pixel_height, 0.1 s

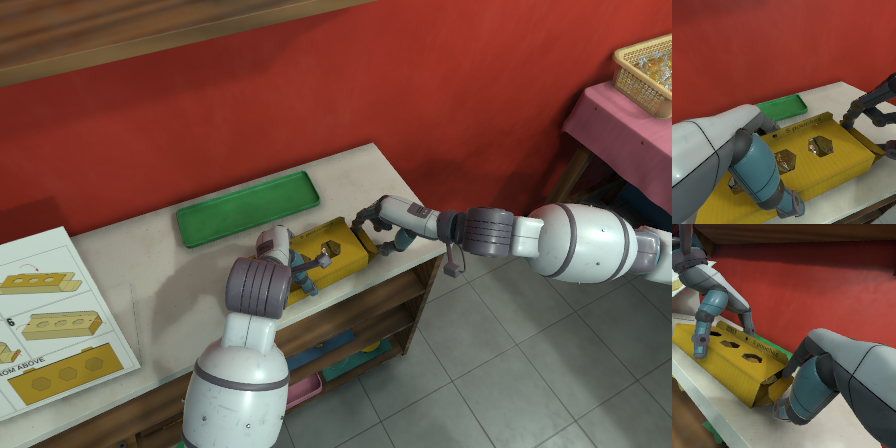R 60 743 501, -54 84 11, -65 -49 58, 25, tips 22 26 153, 22 89 154, 9 54 93. L -86 741 432, 30 94 18, 44 4 -90, 104, tips 21 3 153, 30 -129 154, 6 -113 155. Base. Camera 782, -1 81 59, 100 1 0

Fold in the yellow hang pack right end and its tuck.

R367236038500500500501t500500500i499502500m500500500 L299264037499501500485t500471500i500507502m500506500 B500500500
